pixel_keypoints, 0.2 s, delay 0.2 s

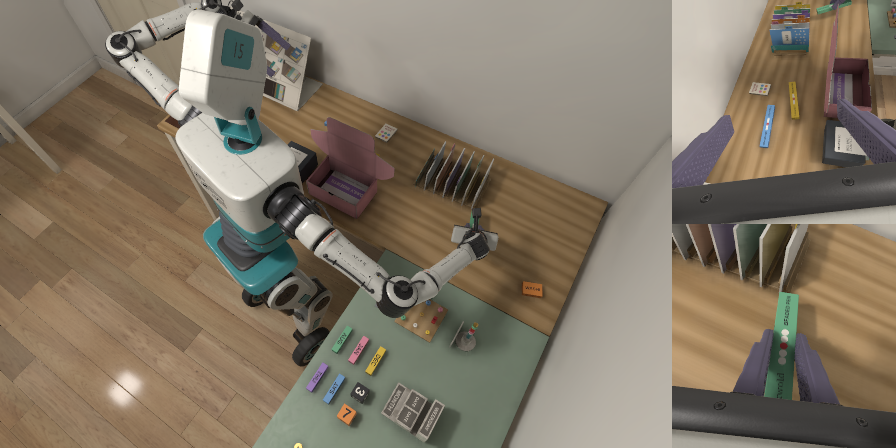R 453 15 1488, 27 -18 95, 95 20 -23, 27. L -193 -555 1515, 77 51 39, -31 82 -47, 128. Base. Camera 1382, -6 -51 -86

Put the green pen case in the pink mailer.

R630507498618497498625497504 L412217500 B500500500
